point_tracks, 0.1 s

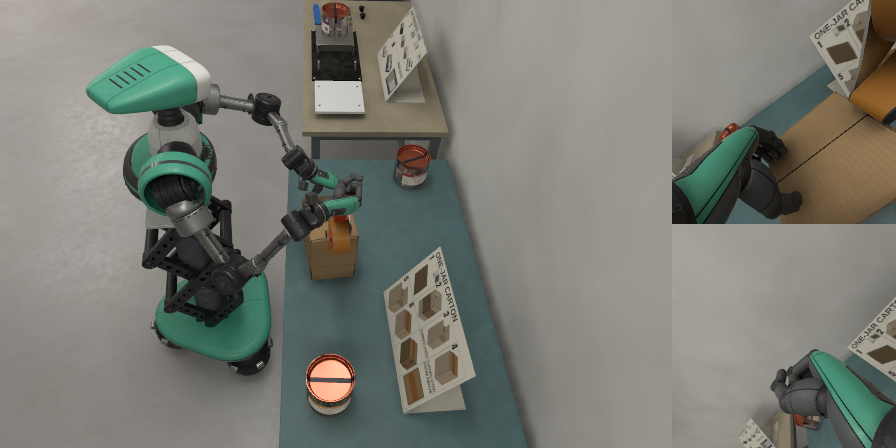R 48 -129 1284, 24 -81 53, 95 30 3, 0, tips 35 65 102, 21 42 63, 5 41 64, -10 37 60, -22 34 58. L -30 -77 1624, -3 65 76, -99 8 -11, 56, tips 15 -12 124, 21 -83 125, 4 -83 125, -12 -85 121, -27 -87 109. Base. Camera 2209, 4 -64 -77
0: (342.7, 210.7, 1.220)
1: (349.3, 174.1, 1.283)
2: (356.4, 176.3, 1.284)
3: (0.035, 0.065, 0.102)
4: (0.021, 0.042, 0.063)
5: (0.005, 0.041, 0.064)
6: (-0.010, 0.037, 0.060)
7: (-0.022, 0.034, 0.058)
10: (326.8, 175.1, 1.533)
11: (315.0, 201.3, 1.620)
12: (337.1, 199.7, 1.628)
13: (0.015, -0.012, 0.124)
14: (0.021, -0.083, 0.125)
15: (0.004, -0.083, 0.125)
16: (-0.012, -0.085, 0.121)
17: (-0.027, -0.087, 0.109)
base: (0.000, 0.000, 0.000)

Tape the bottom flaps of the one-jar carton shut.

0: (341.6, 203.8, 1.224)
1: (348.3, 169.4, 1.293)
2: (355.3, 171.7, 1.294)
3: (0.034, 0.066, 0.101)
5: (0.006, 0.041, 0.064)
6: (-0.010, 0.043, 0.050)
7: (-0.024, 0.040, 0.045)
10: (326.6, 175.8, 1.535)
11: (314.4, 201.9, 1.623)
12: (337.2, 200.3, 1.631)
13: (0.015, -0.010, 0.124)
14: (0.021, -0.083, 0.126)
